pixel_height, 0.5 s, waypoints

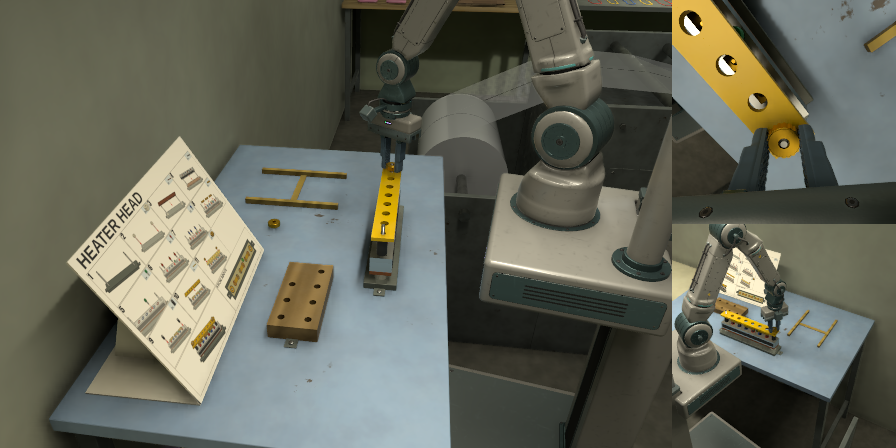R 123 568 1142, 0 100 -1, -76 0 65, 24. Base. Camera 702, 0 54 84, 100 1 0

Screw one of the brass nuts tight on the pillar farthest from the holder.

R391163134500633500496 B500500500
